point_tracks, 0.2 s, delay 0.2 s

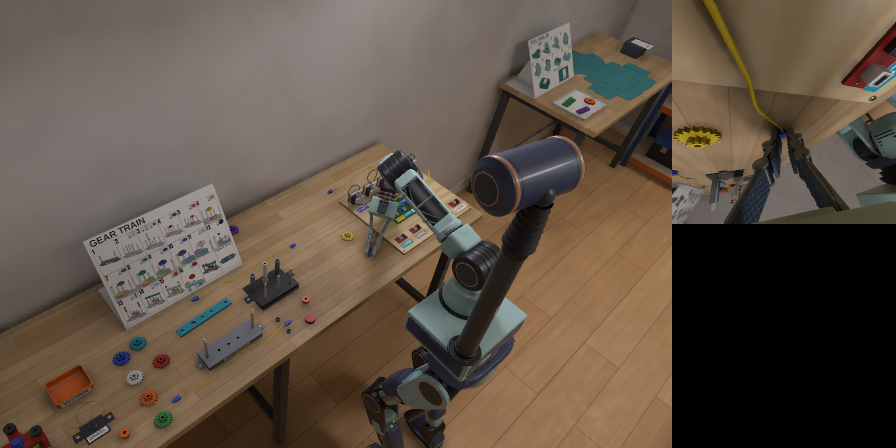R 127 88 1856, -28 96 -2, 95 28 -14, 11. Base. Camera 1384, 9 -70 -71
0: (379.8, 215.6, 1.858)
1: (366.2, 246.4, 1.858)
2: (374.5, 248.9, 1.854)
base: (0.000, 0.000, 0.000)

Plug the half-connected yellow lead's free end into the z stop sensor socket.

0: (381.3, 209.8, 1.844)
1: (369.5, 241.5, 1.845)
2: (375.0, 243.0, 1.842)
